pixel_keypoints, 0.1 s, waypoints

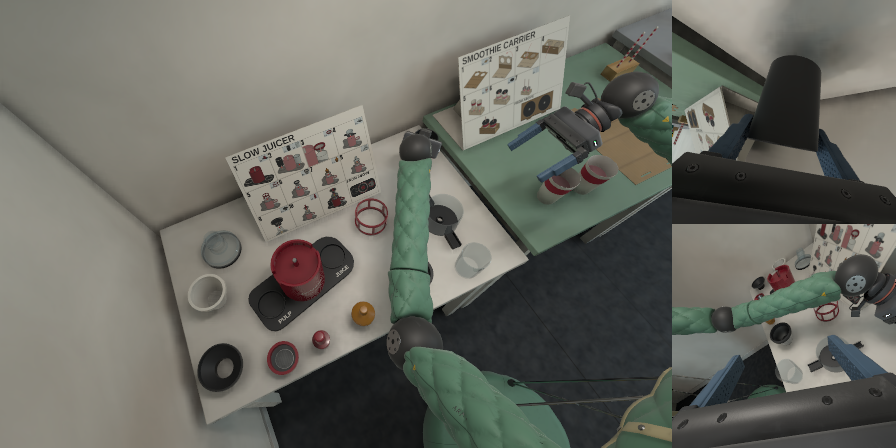R 431 -144 752, -75 54 38, -17 -71 68, 110. L 291 -272 1095, 36 -35 87, -90 -37 23, 78. Base. Camera 972, -5 -47 -88

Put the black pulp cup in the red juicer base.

R744350500707429501675379500 L576354446572344450598360449 B500500500
